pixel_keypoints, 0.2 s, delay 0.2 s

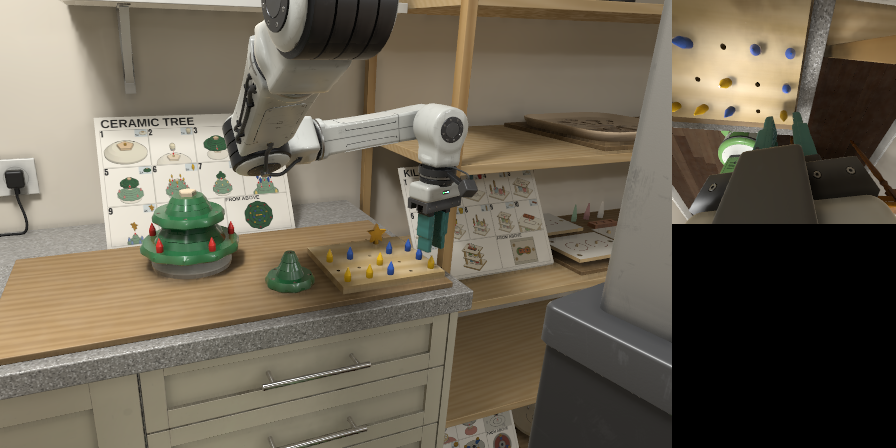R 184 36 1025, -2 94 33, 79 -19 58, 25. Base. Camera 450, 2 -94 -34

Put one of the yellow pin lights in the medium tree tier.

R598456507 B500500500
